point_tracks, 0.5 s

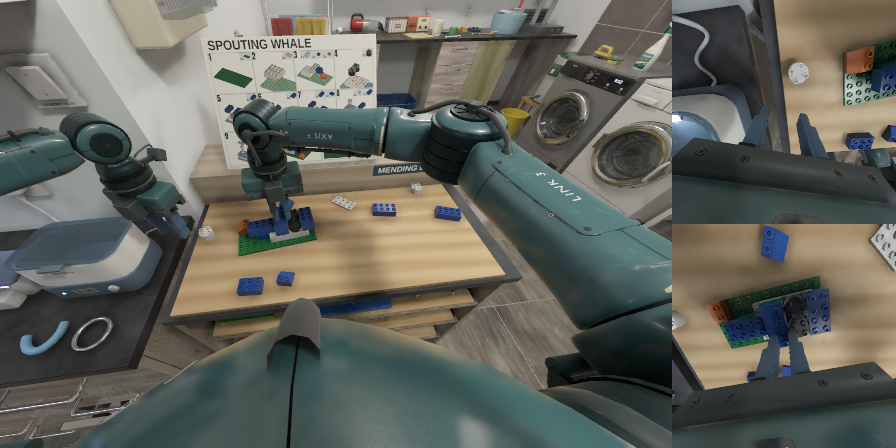R -125 -22 518, 0 67 74, 96 -20 18, 14. L -351 14 484, 0 67 75, 98 15 -14, 38. Base. Head -7 48. Camera 464, 0 -67 -74
0: (269.6, 169.4, 0.428)
1: (273.3, 214.7, 0.515)
2: (288.2, 211.9, 0.521)
10: (136.2, 185.4, 0.395)
11: (184.8, 231.5, 0.480)
12: (161.1, 227.2, 0.488)
base: (0.000, 0.000, 0.000)
head: (-0.131, 0.839)

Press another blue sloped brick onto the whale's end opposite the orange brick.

0: (265.0, 184.1, 0.378)
1: (269.9, 230.6, 0.466)
2: (286.6, 229.1, 0.469)
10: (136.2, 185.5, 0.395)
11: (184.8, 231.5, 0.480)
12: (161.2, 227.3, 0.488)
head: (-0.130, 0.838)
